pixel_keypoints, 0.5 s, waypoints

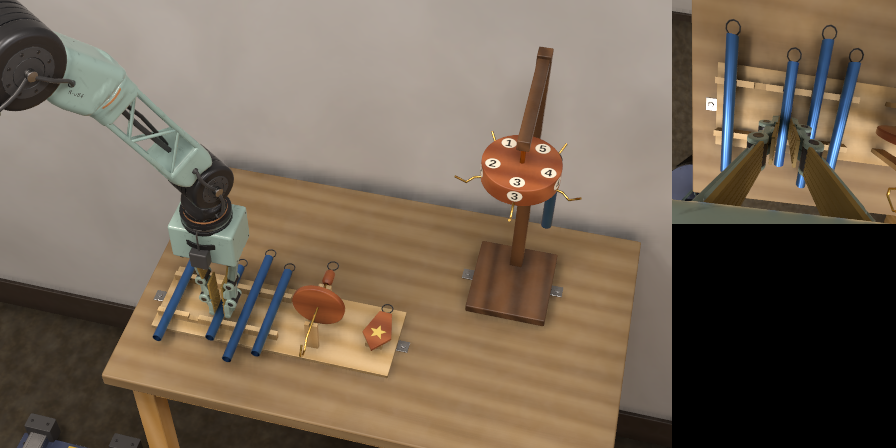R -215 148 2103, 3 67 74, 96 18 -20, 16. Camera 2414, -3 -67 -74

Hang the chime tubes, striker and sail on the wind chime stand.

R380536483384596484393599486
